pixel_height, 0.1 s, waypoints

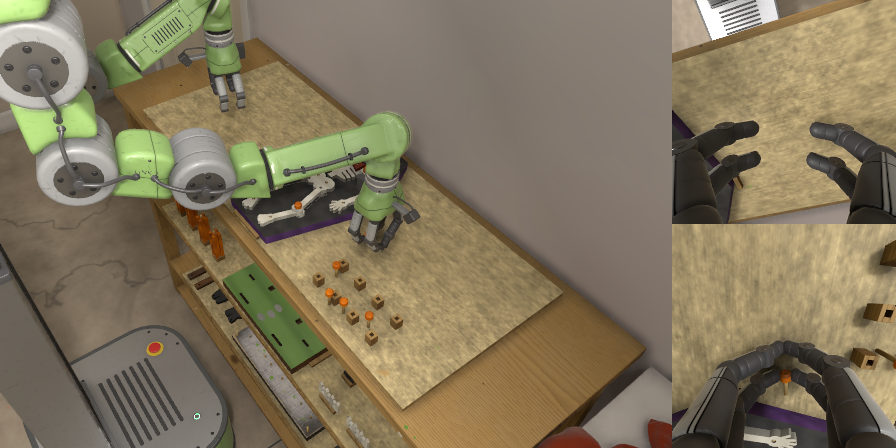R 93 866 792, 0 100 0, -72 0 -69, 0, tips 18 -6 146, 18 5 146, -18 14 146, -18 -12 146. L -230 791 1141, 0 100 1, -34 -1 94, 50, tips 19 33 132, 18 -33 132, -18 -33 132, -18 33 132. Base. Camera 893, 1 72 69, 100 -2 0

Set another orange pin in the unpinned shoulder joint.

R376228057500499500500t500509496i500486493m500484493r500516493 L224096102500500500501t500500501i500500500r500500500 B500500500
